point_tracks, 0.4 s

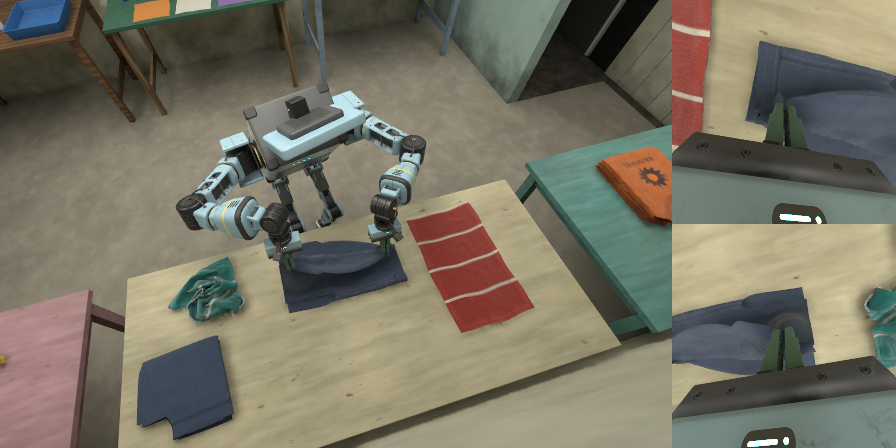R -153 137 1067, 12 74 67, -96 26 -10, 5. L 184 93 1196, 12 73 67, -96 25 -9, 5. Base. Camera 2000, -4 -50 -86
0: (280.9, 238.6, 0.987)
1: (293.0, 262.8, 1.068)
2: (285.7, 264.8, 1.066)
10: (383.4, 224.5, 1.116)
11: (381.0, 248.5, 1.195)
12: (387.2, 246.8, 1.197)
base: (0.000, 0.000, 0.000)

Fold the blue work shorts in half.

0: (281.2, 239.2, 0.987)
1: (293.4, 263.3, 1.068)
2: (285.8, 265.4, 1.065)
10: (383.7, 225.1, 1.116)
11: (381.8, 248.9, 1.196)
12: (386.9, 247.5, 1.198)
base: (-0.010, 0.002, 0.001)
